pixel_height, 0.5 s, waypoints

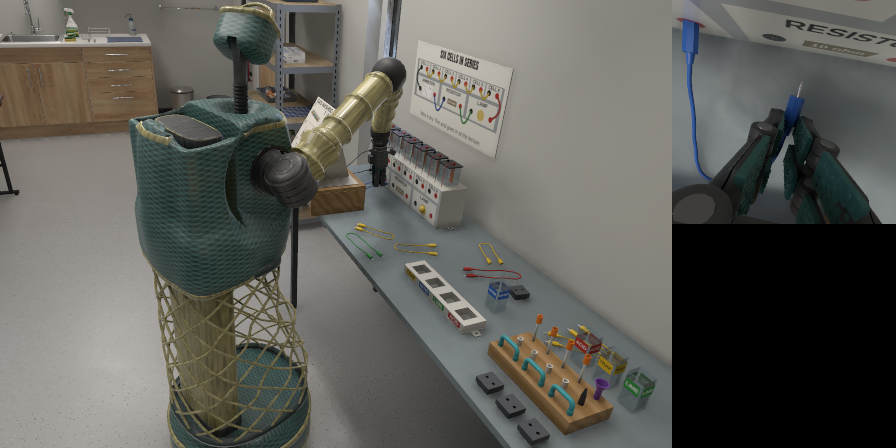R 235 881 2101, 6 100 2, 26 0 -97, 12. Base. Camera 957, 2 46 89, 100 -5 0

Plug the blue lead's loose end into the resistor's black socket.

R377184056501486500488 B500500500
